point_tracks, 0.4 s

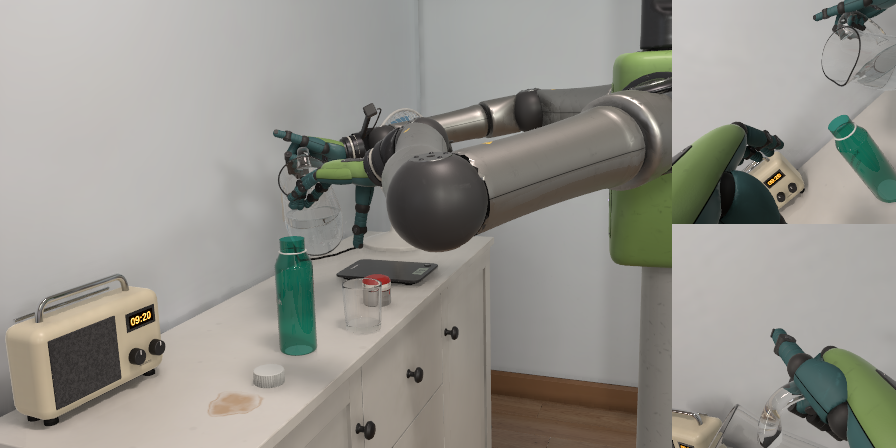R -100 -101 1492, -59 64 -50, -81 -46 37, 0, tips 65 96 79, 22 39 62, 5 43 55, -12 43 52, -29 47 62. L -7 -5 1184, -31 83 46, 71 53 -47, 96, tips 15 12 123, 21 -106 124, 4 -106 125, -13 -107 122, -28 -104 102. Camera 499, -5 -98 -19
0: (320.6, 136.8, 1.552)
1: (288.4, 174.0, 1.488)
2: (280.5, 169.7, 1.495)
3: (0.065, 0.096, 0.079)
4: (0.022, 0.039, 0.062)
5: (0.005, 0.043, 0.055)
6: (-0.012, 0.043, 0.052)
7: (-0.029, 0.047, 0.062)
10: (355.2, 152.9, 1.129)
11: (357.2, 239.4, 1.157)
12: (305.1, 200.8, 1.212)
13: (0.015, 0.012, 0.123)
14: (0.021, -0.106, 0.124)
15: (0.004, -0.106, 0.125)
16: (-0.013, -0.107, 0.122)
17: (-0.028, -0.104, 0.102)

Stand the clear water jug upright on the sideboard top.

0: (312.3, 137.9, 1.526)
1: (280.8, 180.2, 1.471)
2: (272.6, 175.3, 1.476)
3: (0.065, 0.096, 0.080)
4: (0.022, 0.042, 0.059)
5: (0.005, 0.046, 0.053)
6: (-0.012, 0.045, 0.049)
10: (355.6, 152.8, 1.129)
11: (357.5, 239.3, 1.156)
12: (305.4, 200.6, 1.211)
